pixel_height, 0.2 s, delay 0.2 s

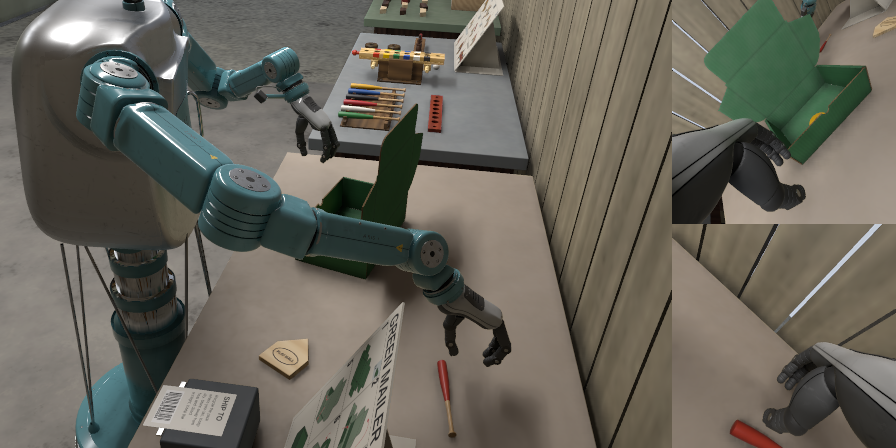R 244 714 752, 0 100 0, 98 0 -20, 40, tips 15 20 124, 21 74 125, 4 75 126. L -35 646 1351, -1 100 1, -87 -1 48, 40, tips 15 -19 124, 21 -75 126, 4 -74 125. Base. Camera 777, 1 53 85, 100 -3 0

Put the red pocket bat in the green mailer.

R464354060500499500501t500500500i500500500m500500499 L313153131500500500499t500500500i501500500m500500500 B500500500
